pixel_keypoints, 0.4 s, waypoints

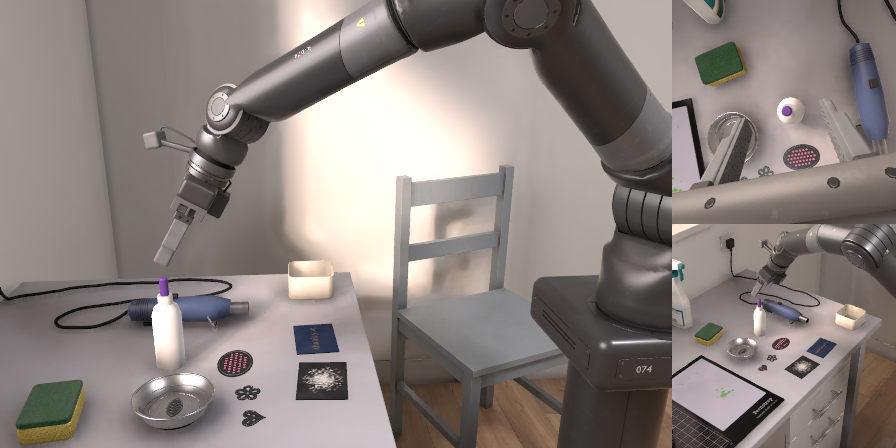R -248 34 868, -50 84 21, -11 -30 95, 71. Camera 1228, 0 -95 -30

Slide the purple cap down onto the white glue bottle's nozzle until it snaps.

R380380486338502480348473492
